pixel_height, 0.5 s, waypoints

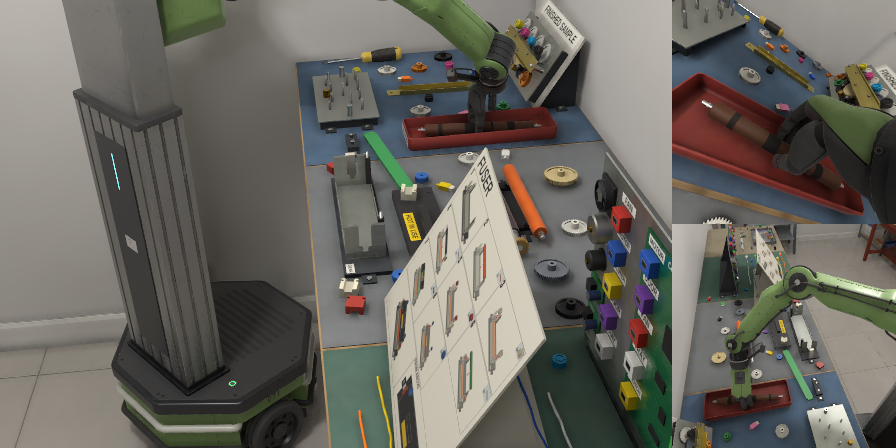R 251 820 1664, 0 100 0, 4 0 100, 19, tips 15 30 124, 25 64 125, 6 64 125, -10 43 56. Base. Camera 843, -3 53 85, 100 6 0

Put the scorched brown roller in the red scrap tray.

R478125022500500500503t500497500i500502500m500502500r500500500 B500500500
